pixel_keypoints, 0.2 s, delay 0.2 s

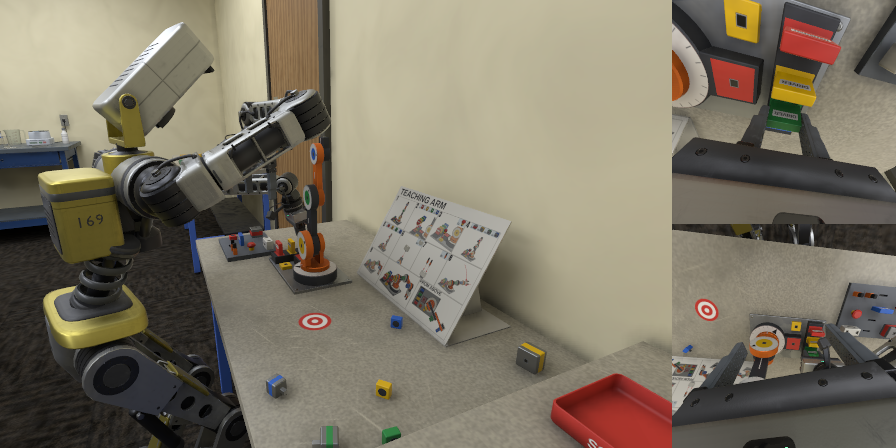R -211 -90 1077, 1 96 29, -67 -21 71, 110. L -109 59 1304, 23 90 38, -41 -26 87, 41. Base. Camera 1242, -1 -96 -29

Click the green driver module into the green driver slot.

R421385501437456501412445501 L457483504465531490467533517 B500500500
